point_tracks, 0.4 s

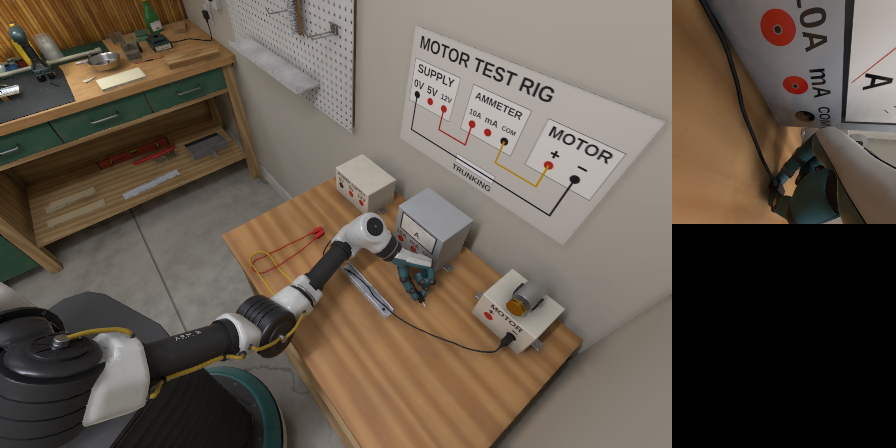R 212 175 831, 23 96 14, 95 -25 19, 2, tips 15 33 124, 16 56 125, 6 44 73, -10 41 64, -21 39 58. Base. Camera 767, -3 -65 -76
0: (409.9, 246.9, 0.814)
1: (415.1, 293.4, 0.829)
2: (423.0, 290.9, 0.834)
3: (0.015, 0.033, 0.124)
4: (0.016, 0.056, 0.125)
5: (0.006, 0.044, 0.073)
6: (-0.010, 0.041, 0.064)
7: (-0.021, 0.039, 0.058)
base: (0.000, 0.000, 0.000)

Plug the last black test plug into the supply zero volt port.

0: (409.9, 245.2, 0.810)
1: (415.5, 292.0, 0.826)
2: (422.8, 289.6, 0.829)
3: (0.016, 0.039, 0.123)
4: (0.017, 0.051, 0.123)
5: (0.006, 0.044, 0.069)
6: (-0.010, 0.041, 0.060)
7: (-0.020, 0.039, 0.055)
